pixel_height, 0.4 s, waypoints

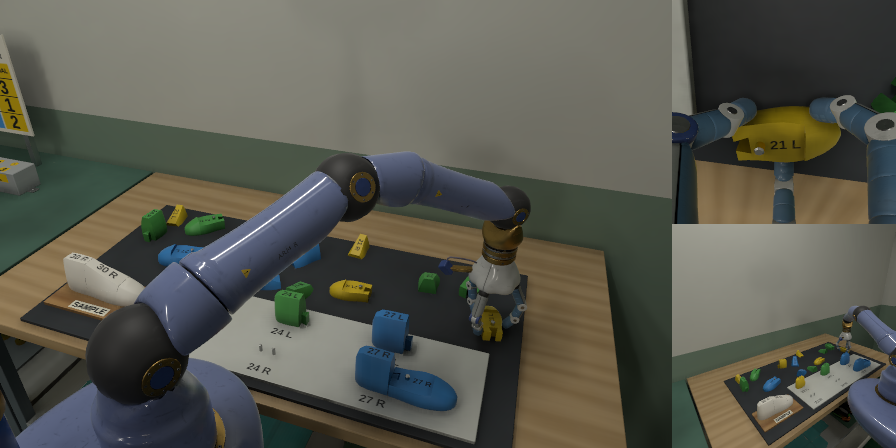R 292 700 792, 0 100 0, 63 0 78, 52, tips 0 -33 146, 28 15 146, -32 19 147. Base. Camera 731, 0 52 85, 100 0 0

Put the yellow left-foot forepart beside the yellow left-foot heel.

R488304066500500500485t500504499i493498498m507496498 B500500500
